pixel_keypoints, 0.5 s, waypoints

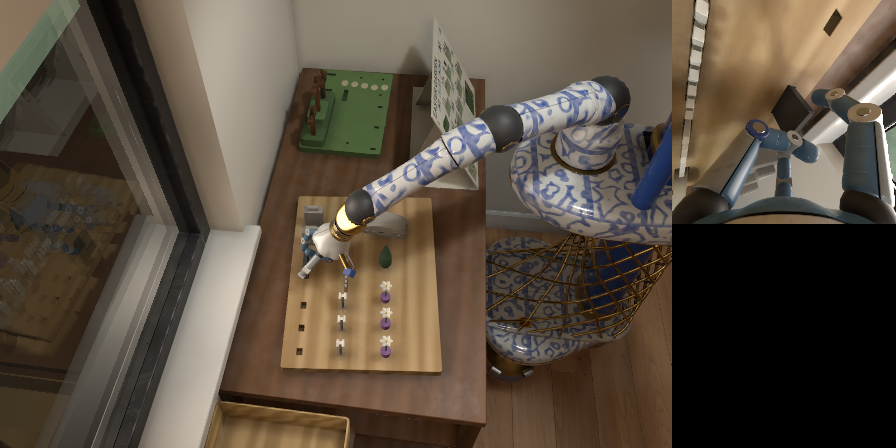R -57 95 1494, -45 52 72, -89 -30 -34, 61, tips 0 28 103, 38 22 147, -38 22 147. Base. Camera 1299, -4 -61 -79

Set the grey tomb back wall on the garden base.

R498521503488564502463552504t500500500i489494500m510494500
